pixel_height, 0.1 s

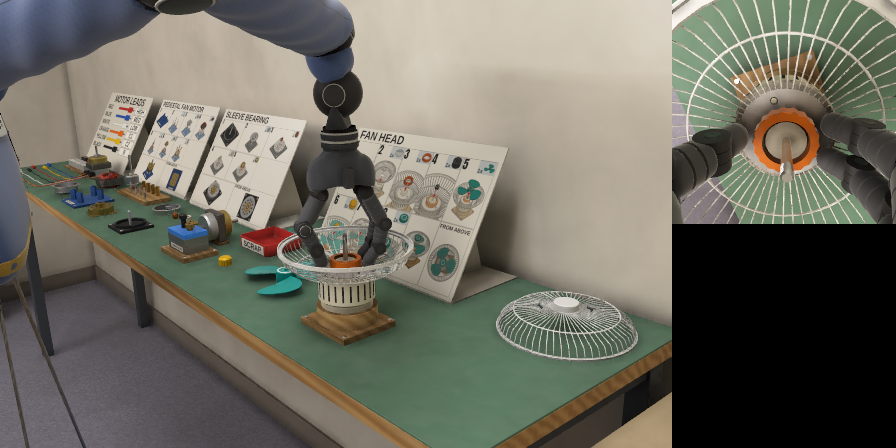R -1 362 1055, 0 100 0, 96 0 28, 56, tips 0 -40 177, 15 38 178, -15 39 178. Base. Camera 490, -1 28 96, 100 4 0

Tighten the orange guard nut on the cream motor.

R343253128500455500501t500500500i500500500m500501500 B500500500
